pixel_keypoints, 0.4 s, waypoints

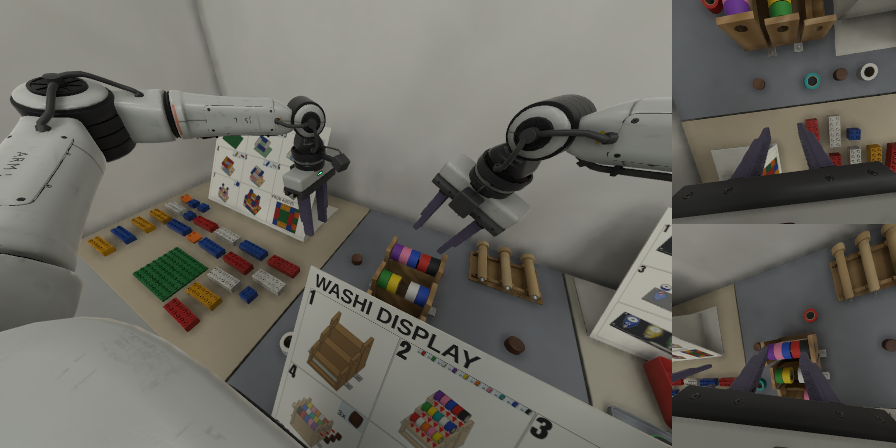R 203 24 473, -15 51 85, 61 72 -33, 58. L -52 0 579, 2 75 66, -52 57 -64, 50. Base. Camera 514, 0 -77 -63

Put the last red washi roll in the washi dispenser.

R658457507593486481624508551 L475438500 B500500500
